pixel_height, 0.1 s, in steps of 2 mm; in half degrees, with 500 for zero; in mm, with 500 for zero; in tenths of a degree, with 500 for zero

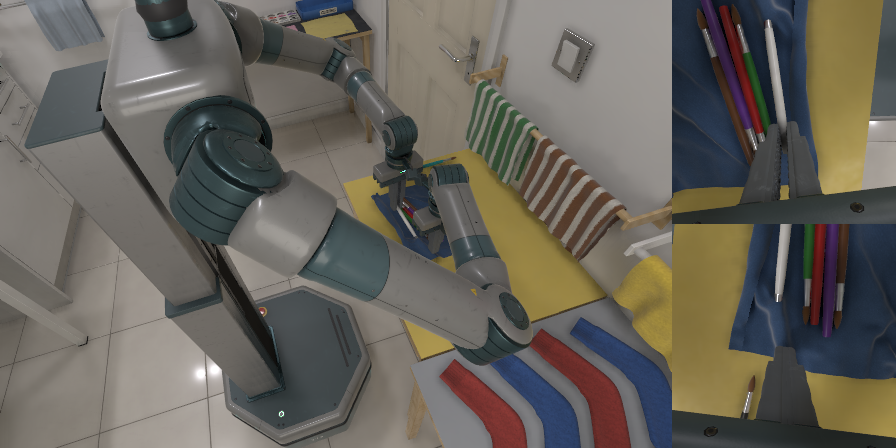R 186 841 588, -1 100 4, 92 -1 38, 0. L 101 832 745, 0 100 0, -91 0 -41, 8. Base. Camera 1641, -7 77 63, 100 9 0

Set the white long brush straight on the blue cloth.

R434251392497501499501 L395203404500500500498 B500500500
